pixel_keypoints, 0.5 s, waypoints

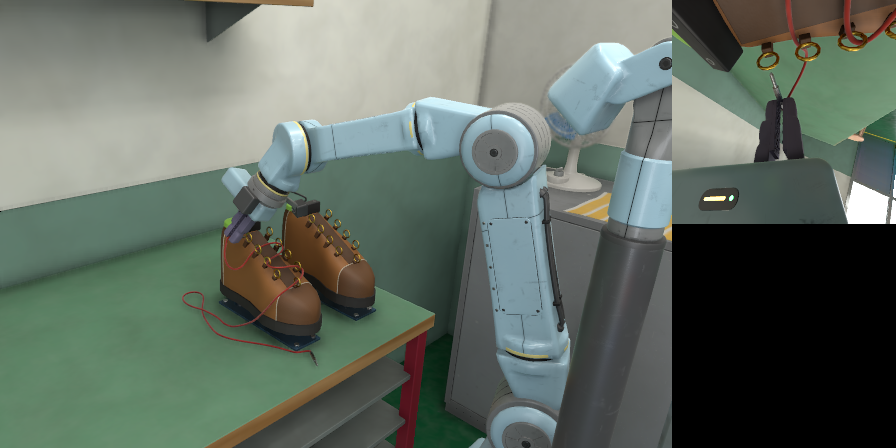R -173 17 975, -60 72 35, 61 69 -39, 5. Base. Camera 563, 5 -93 -36

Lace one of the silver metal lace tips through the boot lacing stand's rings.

R439437502397508501403520503 B500500500
